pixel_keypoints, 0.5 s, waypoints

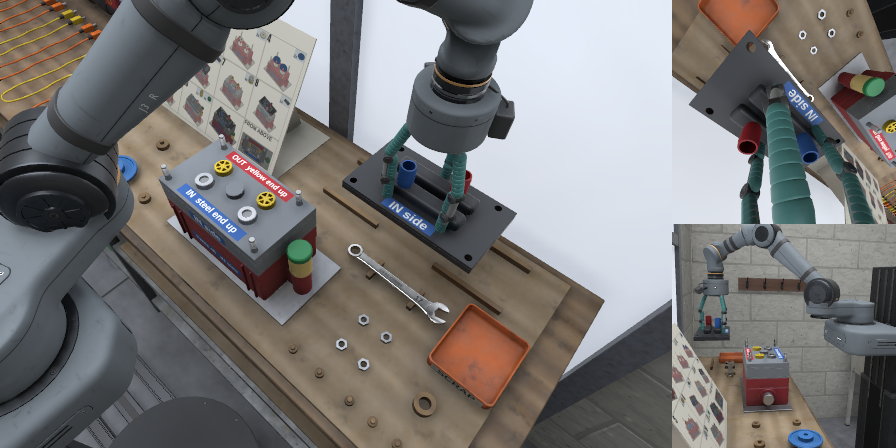R 133 -40 661, -3 59 81, -66 59 -46, 95. Base. Camera 1560, 2 -59 -81

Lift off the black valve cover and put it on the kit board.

R662454625654494601622552616 B500500500
